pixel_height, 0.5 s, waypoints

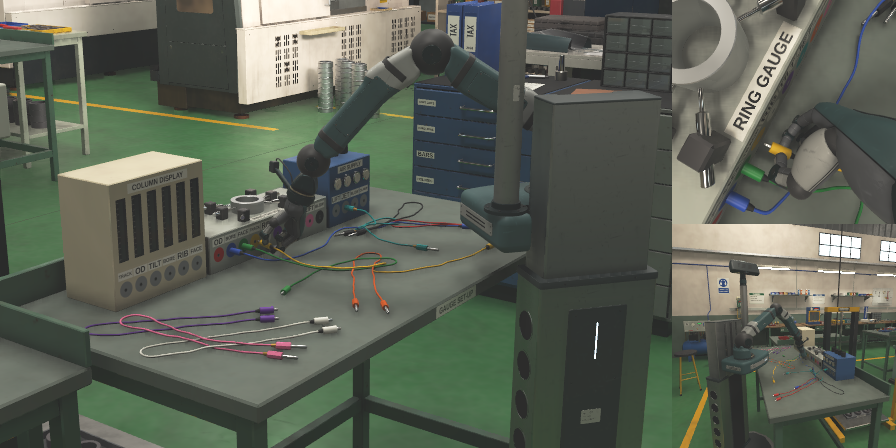R -164 737 2296, -71 61 -36, 37 75 54, 1, tips 18 34 106, 21 56 108, 7 46 61. Base. Camera 767, 0 28 96, 100 0 0

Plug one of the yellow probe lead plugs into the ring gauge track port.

R264248030499500490499t501509494i500488492m500500500 B500500500
